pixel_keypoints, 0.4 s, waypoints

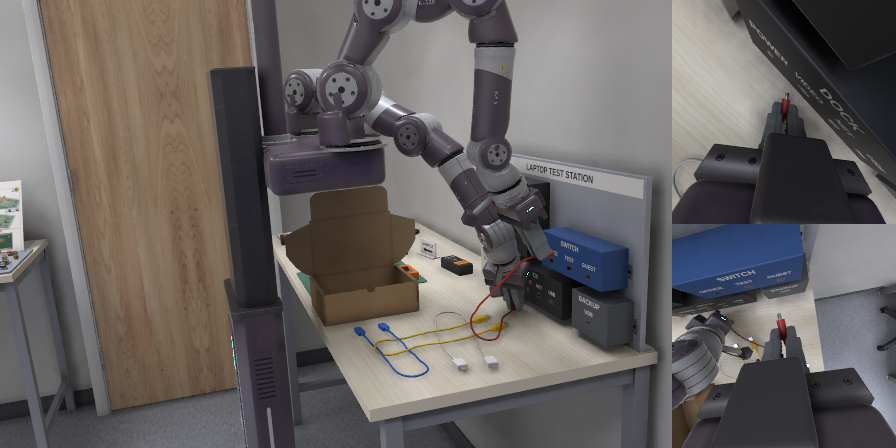R 389 49 1138, 52 80 31, 24 21 -95, 11. L 419 185 1393, 35 75 55, 77 10 -63, 11. Base. Camera 540, -7 -97 -22

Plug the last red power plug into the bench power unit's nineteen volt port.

R676453509700526504706530513 L663549505677605508670603503 B500500500
